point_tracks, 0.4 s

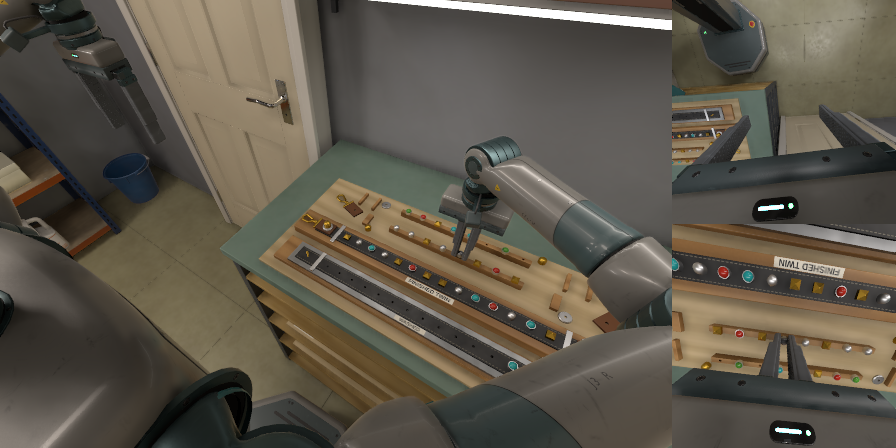R 288 64 747, 8 67 74, -82 -38 43, 13. L -413 -197 669, 8 67 74, -85 -33 40, 128. Base. Camera 666, -8 -66 -74
0: (472.2, 215.3, 0.658)
1: (467.1, 253.9, 0.740)
2: (453.2, 248.0, 0.754)
10: (98.8, 68.0, 0.581)
11: (114.0, 119.9, 0.699)
12: (157.9, 135.5, 0.640)
base: (0.000, 0.000, 0.000)

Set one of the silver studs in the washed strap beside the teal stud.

0: (483.7, 217.7, 0.599)
1: (473.8, 258.1, 0.683)
2: (464.3, 254.0, 0.692)
10: (98.6, 68.0, 0.580)
11: (113.9, 120.0, 0.699)
12: (157.7, 135.5, 0.640)
